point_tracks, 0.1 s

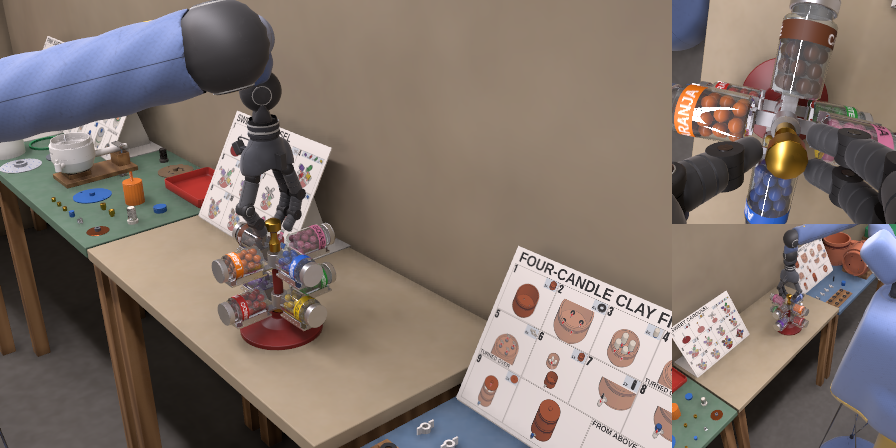R -124 -2 1631, 5 91 42, 70 -33 63, 32, tips 0 -28 176, 15 27 178, -15 27 179. Base. Camera 899, -5 -91 -41
0: (265.9, 164.0, 1.581)
1: (260.8, 226.5, 1.615)
2: (281.0, 217.7, 1.648)
3: (0.000, -0.028, 0.176)
4: (0.015, 0.027, 0.178)
5: (-0.015, 0.027, 0.179)
base: (0.000, 0.000, 0.000)

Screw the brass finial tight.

0: (266.4, 163.7, 1.581)
1: (265.4, 227.4, 1.609)
2: (276.9, 216.4, 1.653)
4: (0.015, 0.026, 0.178)
5: (-0.015, 0.027, 0.178)
